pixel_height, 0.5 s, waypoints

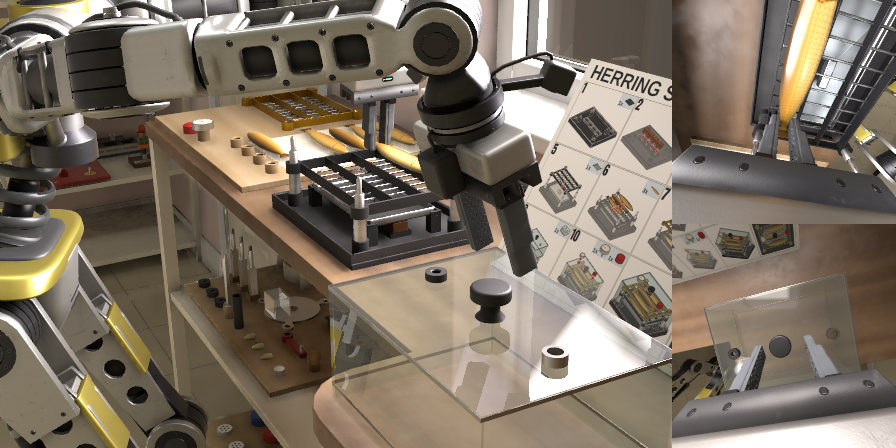R 134 336 783, 27 95 13, 44 0 -90, 55. L 50 432 1437, -5 99 10, -90 0 -44, 15. Base. Camera 539, -1 37 93, 100 3 0

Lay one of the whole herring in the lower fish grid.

R498246203 L376148093501500500496 B500500500
